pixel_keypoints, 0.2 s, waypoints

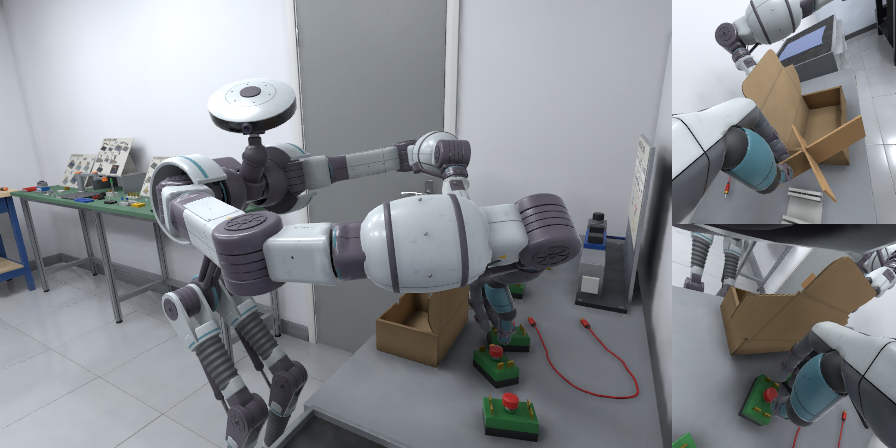R 296 192 753, 21 93 30, -21 -26 94, 24, tips 22 36 153, 30 80 154, 6 81 155. L 296 47 1047, 1 99 17, 3 -17 98, 0, tips 20 -48 152, 26 -65 154, 5 -65 154. Base. Camera 1403, -5 -96 -26

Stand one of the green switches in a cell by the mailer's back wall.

R655575514668671509651651515t500500501i500500500m500500500 L608460485606529484609532484t504475490i503517493m501508496 B500500500
